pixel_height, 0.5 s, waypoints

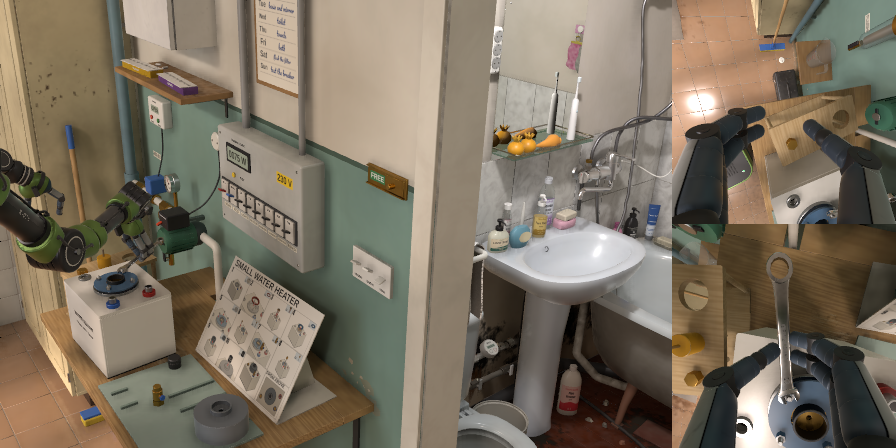R -564 955 1963, 15 96 25, 80 4 -59, 8, tips 0 -12 144, 12 14 146, -12 13 146. L -867 886 2090, 11 94 33, 91 -22 35, 42, tips 0 30 146, 12 -28 146, -12 -29 147. Base. Camera 1207, 0 40 92, 100 -1 0

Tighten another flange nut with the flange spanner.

R141253252500514500492t500510496i500492496m500491497 L048213322500500500501t500500499i500500500m500500500 B500500500
